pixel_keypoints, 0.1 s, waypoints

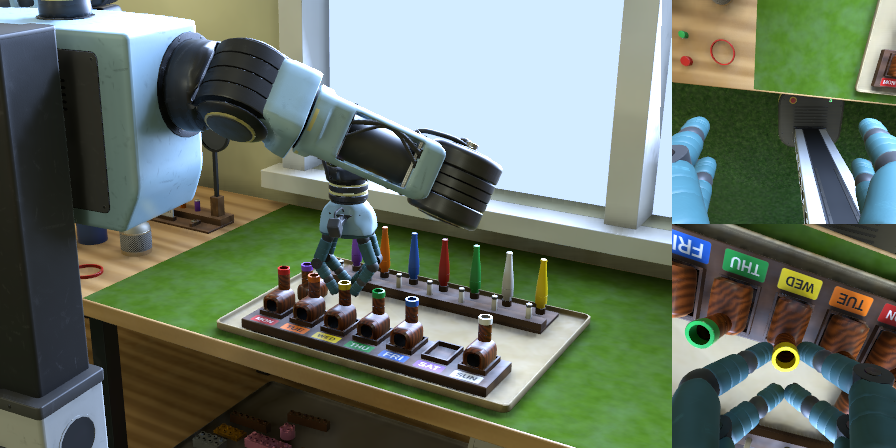R 19 91 1483, 0 96 29, -97 -7 24, 16, tips 19 -15 130, 19 17 131, -19 8 128, -19 -8 128. L -358 -154 1514, 0 94 33, 89 15 -43, 112, tips 19 66 131, 19 -66 131, -19 -66 131, -19 66 131. Base. Camera 1439, -1 -94 -33

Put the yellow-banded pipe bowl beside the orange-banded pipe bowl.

R512468501527580500496576502t500489500i500510500m500513501r500487501 L268240500308360500243347500 B500499500
